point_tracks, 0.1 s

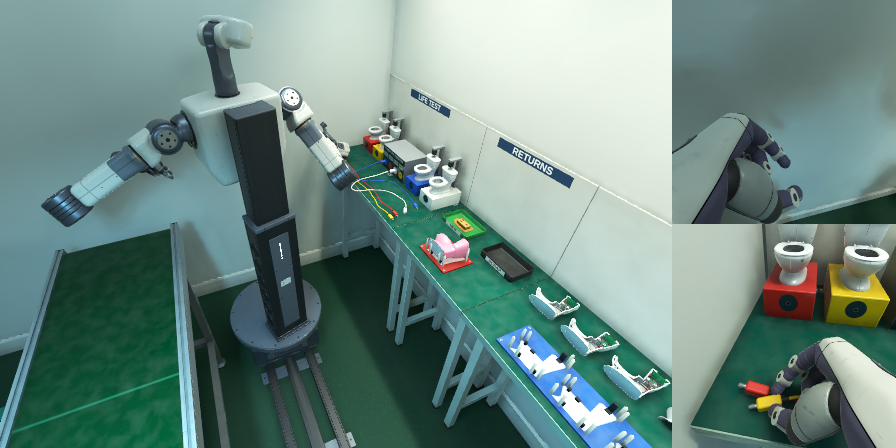R 20 -365 1853, -12 29 95, 97 -17 18, 1, tips 15 34 123, 22 56 124, 6 45 63, -10 42 56, -22 42 51. L -716 -214 1512, 53 47 71, 45 55 -70, 12, tips 15 -28 124, 15 -65 125, 6 -44 74, -10 -40 66, -22 -39 59. Base. Camera 894, -2 -78 -63
0: (342.1, 142.3, 1.740)
1: (336.9, 154.2, 1.851)
2: (340.8, 153.6, 1.855)
3: (0.015, 0.034, 0.123)
4: (0.022, 0.056, 0.124)
5: (0.006, 0.045, 0.063)
6: (-0.010, 0.042, 0.056)
7: (-0.022, 0.042, 0.051)
10: (143.3, 156.6, 1.428)
11: (169.3, 175.1, 1.501)
12: (168.4, 171.7, 1.524)
13: (0.015, -0.028, 0.124)
14: (0.015, -0.065, 0.125)
15: (0.006, -0.044, 0.074)
16: (-0.010, -0.040, 0.066)
17: (-0.022, -0.039, 0.059)
base: (0.000, 0.000, 0.000)

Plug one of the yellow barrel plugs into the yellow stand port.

0: (342.8, 140.7, 1.728)
1: (337.2, 152.8, 1.840)
2: (340.8, 152.2, 1.844)
3: (0.016, 0.042, 0.121)
4: (0.018, 0.048, 0.121)
5: (0.006, 0.043, 0.068)
6: (-0.010, 0.041, 0.060)
7: (-0.021, 0.041, 0.053)
14: (0.014, -0.066, 0.125)
15: (0.006, -0.044, 0.075)
16: (-0.010, -0.041, 0.067)
17: (-0.021, -0.039, 0.060)
